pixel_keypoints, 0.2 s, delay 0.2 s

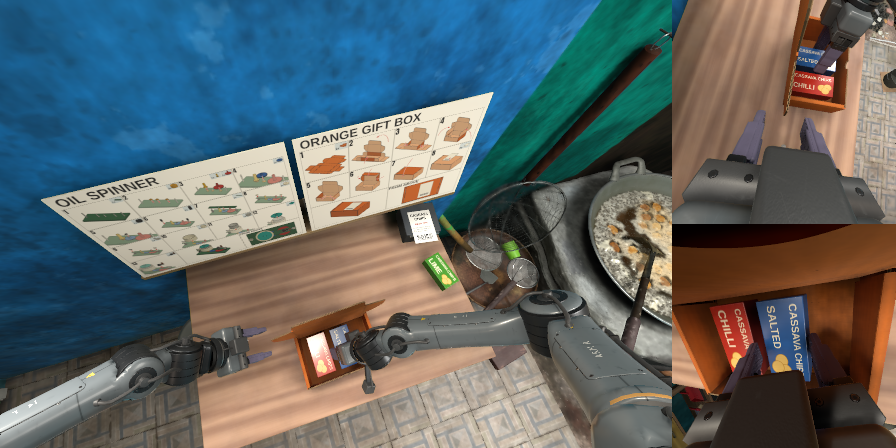R 27 364 873, -30 36 88, 89 -22 39, 64. L -187 302 758, 56 14 81, 32 87 -38, 49. Base. Head -12 66. Camera 1843, 0 -41 -91

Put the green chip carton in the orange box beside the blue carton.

R514690494485698492513680497 L385690500429697500423656500 B500500500
